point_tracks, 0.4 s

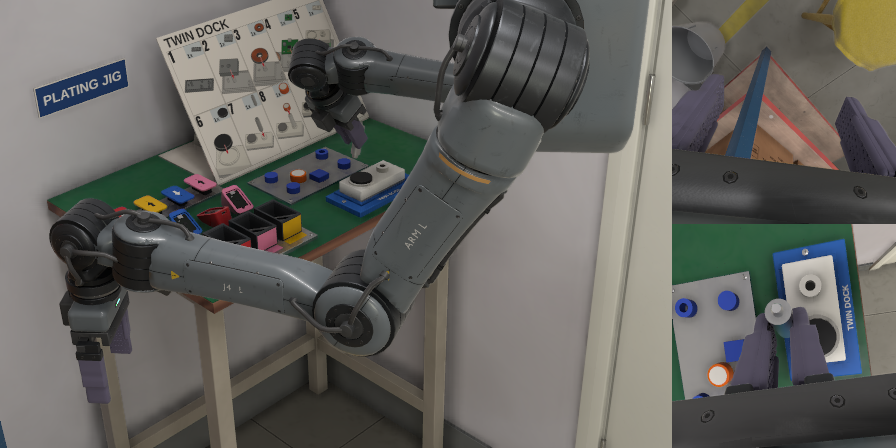R 34 -160 1947, 37 53 77, 71 37 -60, 16. L -299 191 1397, 3 86 51, -10 51 -86, 94. Base. Camera 1783, -3 -86 -51
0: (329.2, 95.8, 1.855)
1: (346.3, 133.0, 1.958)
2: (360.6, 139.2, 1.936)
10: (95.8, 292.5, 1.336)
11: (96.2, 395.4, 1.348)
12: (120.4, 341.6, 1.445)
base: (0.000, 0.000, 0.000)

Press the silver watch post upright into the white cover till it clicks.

0: (345.1, 114.6, 1.866)
1: (373.0, 141.3, 1.967)
2: (381.1, 144.2, 1.955)
10: (95.8, 292.5, 1.336)
11: (96.1, 395.5, 1.348)
12: (120.3, 341.7, 1.445)
